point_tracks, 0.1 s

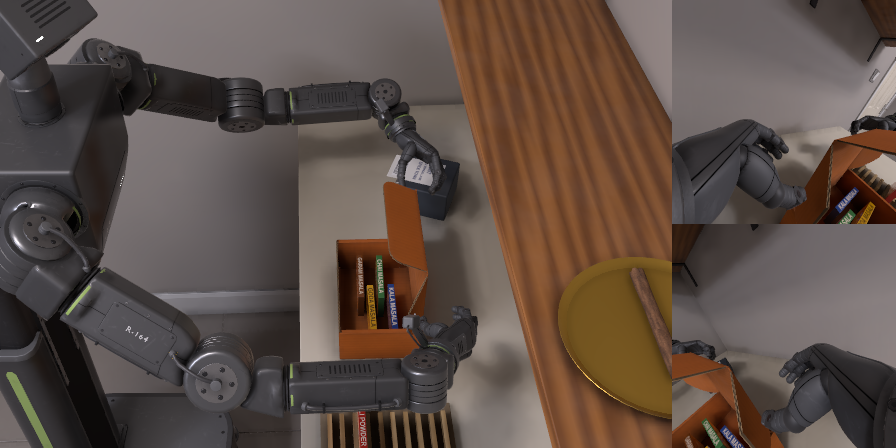R 175 155 1322, -24 -23 94, 96 -22 20, 45, tips 13 10 104, 17 68 106, 3 68 105, -10 69 102, -23 70 91. L 160 -76 1552, -18 95 -24, -97 -15 17, 45, tips 13 -10 105, 17 -68 105, 4 -68 105, -11 -69 102, -23 -70 91. Base. Camera 1230, -1 -71 -71
0: (468.6, 342.5, 1.209)
1: (421.4, 320.7, 1.316)
2: (457.8, 311.3, 1.328)
3: (0.013, 0.010, 0.104)
4: (0.017, 0.068, 0.106)
5: (0.003, 0.068, 0.105)
6: (-0.010, 0.069, 0.102)
7: (-0.023, 0.070, 0.091)
10: (426.1, 127.6, 1.580)
11: (400.1, 182.1, 1.557)
12: (433.1, 186.7, 1.546)
13: (0.013, -0.010, 0.105)
14: (0.017, -0.068, 0.105)
15: (0.004, -0.068, 0.105)
16: (-0.011, -0.069, 0.102)
17: (-0.023, -0.070, 0.091)
base: (0.000, 0.000, 0.000)

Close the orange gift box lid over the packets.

0: (453.2, 335.5, 1.219)
1: (407.9, 313.8, 1.326)
2: (444.0, 305.0, 1.338)
5: (0.003, 0.068, 0.106)
10: (418.9, 131.5, 1.572)
11: (391.8, 185.9, 1.549)
12: (425.0, 190.9, 1.538)
14: (0.017, -0.068, 0.106)
base: (0.000, 0.000, 0.001)
